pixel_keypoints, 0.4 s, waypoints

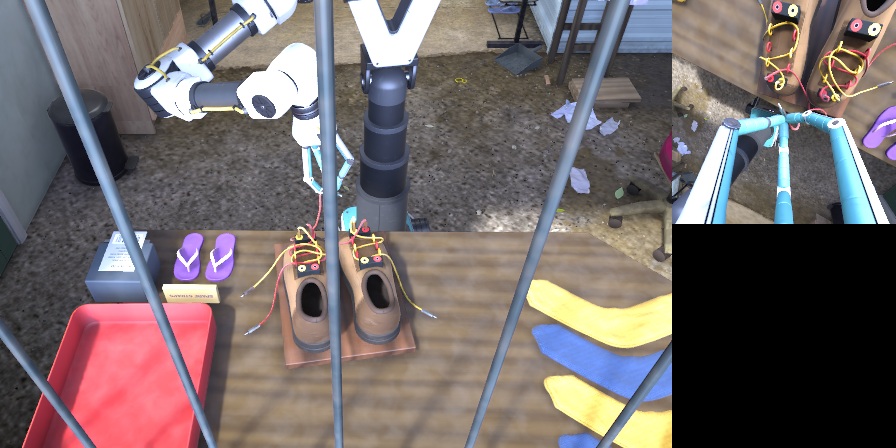R -8 -79 1251, 21 65 73, -97 6 24, 1, tips 0 -5 199, 8 5 199, -6 3 199. Base. Camera 1835, -2 -69 -72

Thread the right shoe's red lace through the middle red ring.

R510403496506469497500469492t500506498i492495497m508497497 B500500500
